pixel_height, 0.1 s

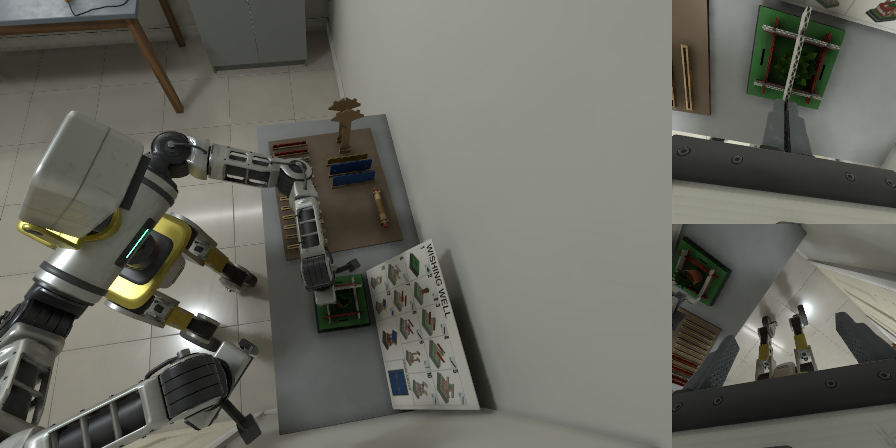R -156 674 -18, 0 100 -1, -50 0 -86, 110. L 19 931 207, 15 99 4, 15 1 -99, 3. Base. Camera 1123, 4 92 40, 100 -4 0

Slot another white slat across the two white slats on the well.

R231380449 L332304187499501500497 B500500500
